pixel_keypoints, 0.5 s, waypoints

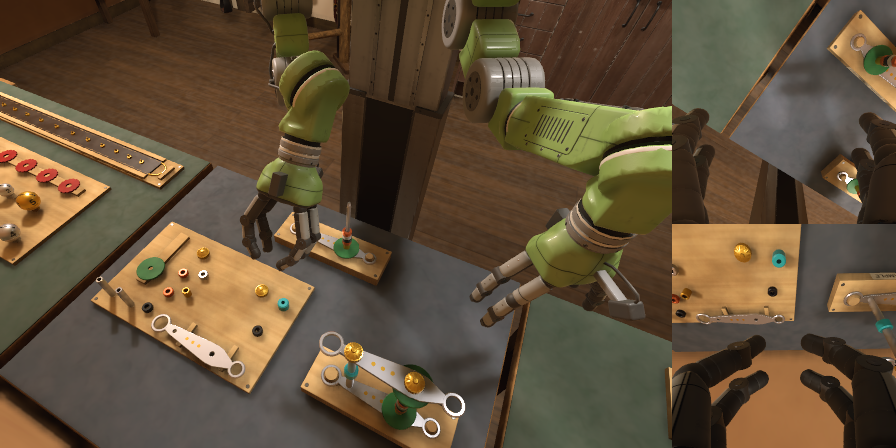R -96 46 586, -26 92 30, 90 35 -27, 30, tips 18 -23 147, 18 23 146, -18 23 146, -18 -23 146. L 273 104 514, -1 64 77, -99 12 -11, 126, tips 18 74 147, 18 -74 147, -18 -74 147, -18 74 147. Base. Camera 1540, 1 -64 -77

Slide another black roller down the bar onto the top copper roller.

R429550610403633602427650604t500499500i500500500m500500500r500500500 L740535500646622500743600500
